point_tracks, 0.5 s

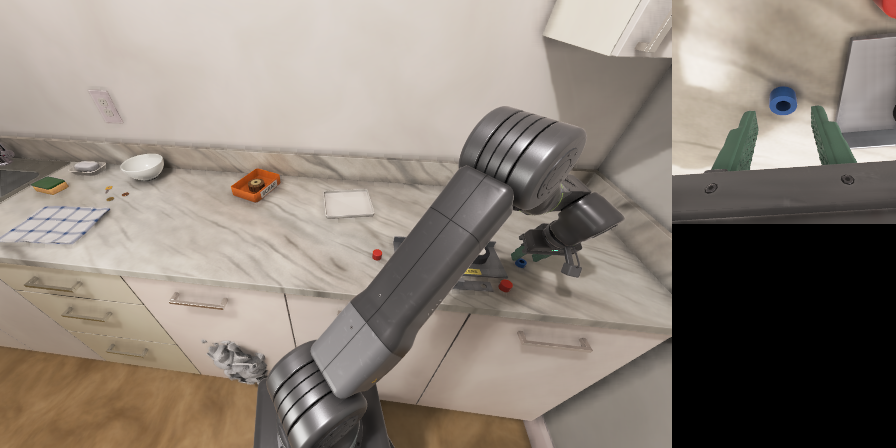R 524 89 753, 3 46 89, -100 -5 6, 46. Base. Camera 600, 0 -75 -66
0: (555.0, 237.7, 0.647)
1: (537.7, 256.2, 0.751)
2: (512.8, 254.8, 0.755)
base: (0.000, 0.000, 0.000)

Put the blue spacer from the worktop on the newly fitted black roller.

0: (550.2, 243.3, 0.662)
1: (526.4, 260.7, 0.767)
2: (516.9, 260.1, 0.768)
